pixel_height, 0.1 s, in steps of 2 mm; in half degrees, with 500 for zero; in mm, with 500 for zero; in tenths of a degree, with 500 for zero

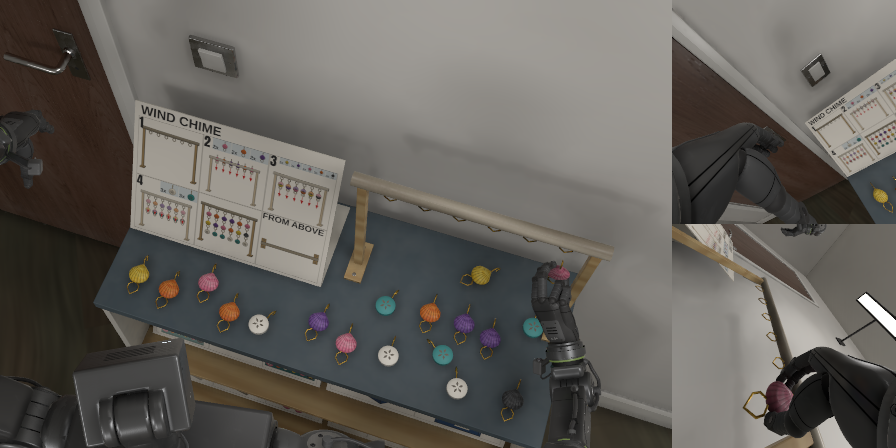R 379 1421 610, 32 0 95, -69 -68 23, 33, tips 12 15 104, 20 61 105, 5 61 106, -9 36 47, -18 35 43. L -466 1217 726, 0 100 0, -15 0 -99, 81, tips 13 10 103, 18 -89 104, 3 -90 105, -11 -90 102, -24 -88 86. Base. Camera 2455, 0 90 44, 100 0 0

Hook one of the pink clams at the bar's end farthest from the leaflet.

R557266517502500502485t500511498i499495499m500494499r500500500l500500500 L036154619 B500500500
